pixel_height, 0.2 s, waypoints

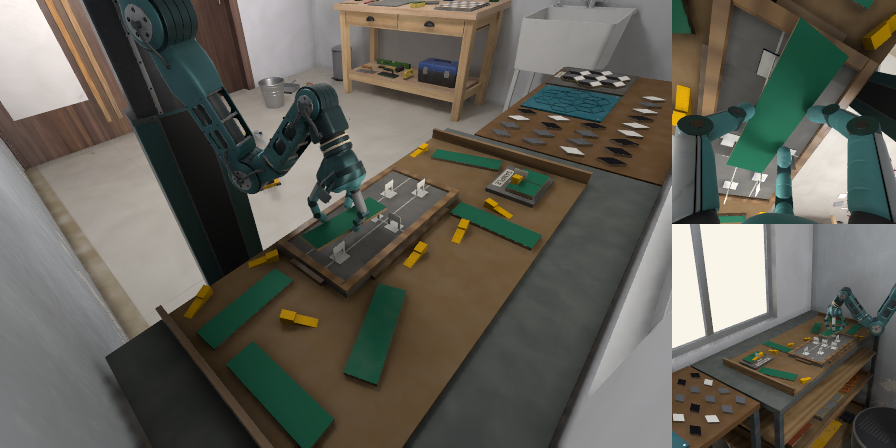R -18 467 594, -5 100 6, -63 -8 77, 68, tips 0 -48 152, 34 20 152, -34 20 152. Base. Camera 563, -4 64 77, 100 7 0

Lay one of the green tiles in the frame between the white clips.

R339214093500500501485t500514498i492495498m508495497 B500500500
